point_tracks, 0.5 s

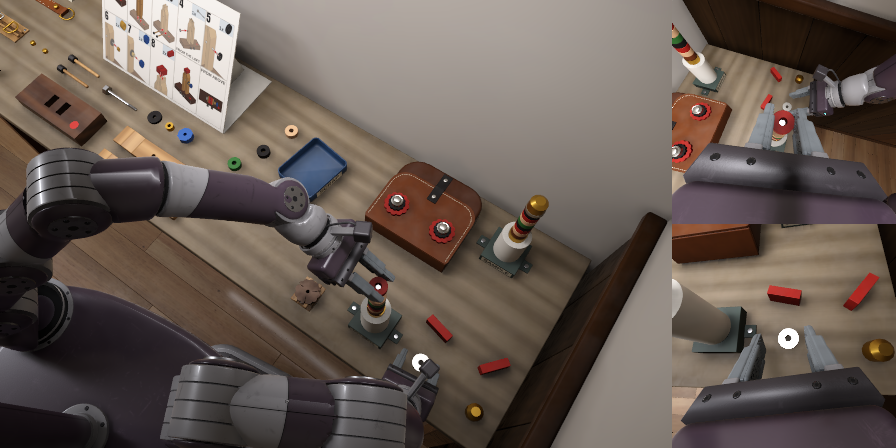R 157 270 1026, 35 -26 90, 89 40 -22, 55. L 70 100 875, 67 58 46, -49 81 -32, 29. Base. Camera 1104, -4 -40 -91
0: (402.4, 399.0, 0.918)
1: (399.0, 355.2, 1.035)
2: (435.3, 373.4, 1.018)
10: (328.4, 242.5, 0.820)
11: (371.2, 297.1, 0.867)
12: (385.0, 271.8, 0.883)
base: (0.000, 0.000, 0.000)

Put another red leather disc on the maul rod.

0: (402.4, 398.9, 0.918)
1: (398.9, 355.1, 1.035)
2: (435.3, 373.3, 1.018)
10: (329.7, 251.0, 0.855)
11: (374.7, 295.7, 0.907)
12: (380.2, 285.6, 0.913)
